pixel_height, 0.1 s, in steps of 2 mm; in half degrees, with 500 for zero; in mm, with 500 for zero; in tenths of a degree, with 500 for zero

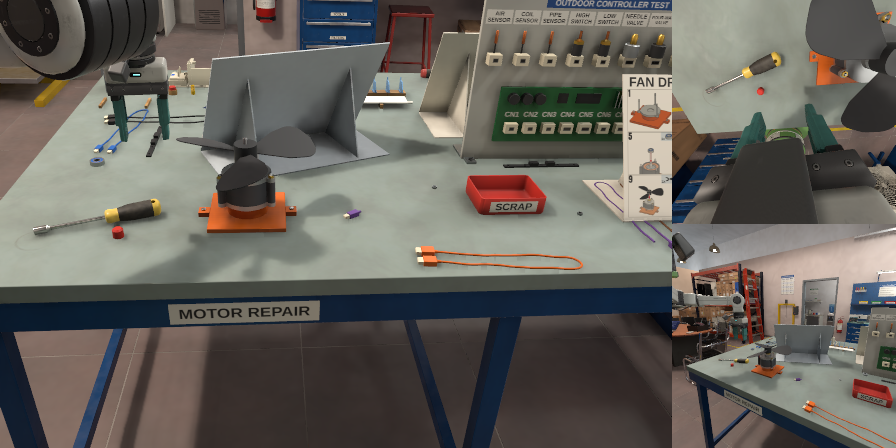R -316 400 973, 0 100 0, 98 0 21, 58. Base. Camera 1479, 2 51 86, 100 -4 0

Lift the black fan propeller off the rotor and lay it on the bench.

R172116550500491500500 B500500500
